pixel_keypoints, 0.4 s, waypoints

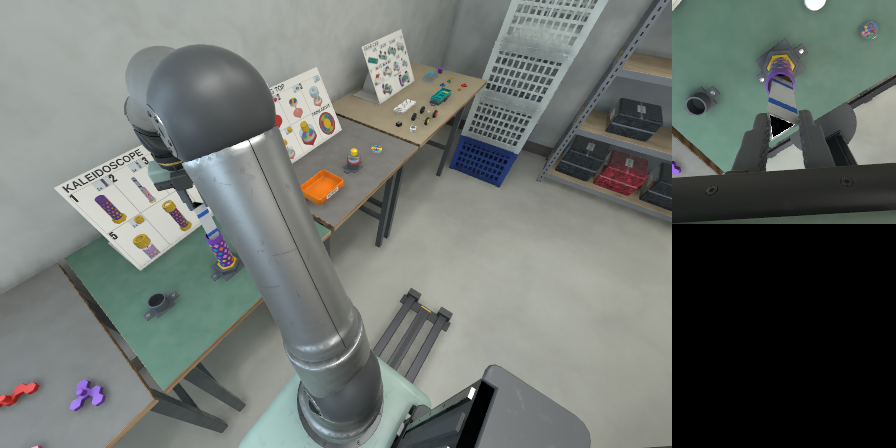R -331 -51 666, 1 66 75, 93 -28 24, 25. Base. Camera 1537, 0 -66 -75

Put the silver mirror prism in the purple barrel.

R350432562362491555377484552
